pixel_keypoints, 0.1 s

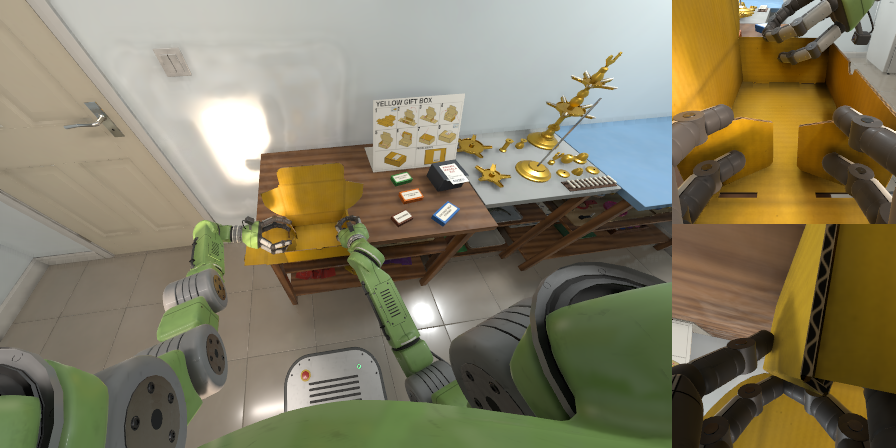R 40 0 810, -15 -37 92, -93 37 0, 14, tips 18 -13 147, 18 17 146, -18 5 147, -18 -7 147. L -173 39 801, 97 3 25, 12 82 -56, 67, tips 19 41 147, 18 -43 146, -18 -36 146, -18 37 146. Base. Head -8 55. Camera 1515, 0 -58 -82

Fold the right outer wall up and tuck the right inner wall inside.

R517519500512497501508500501t500505498i500499500m500491496r500510496 L417516507452531508452505503t499499500i500504500m500498500r500501500 B500500500
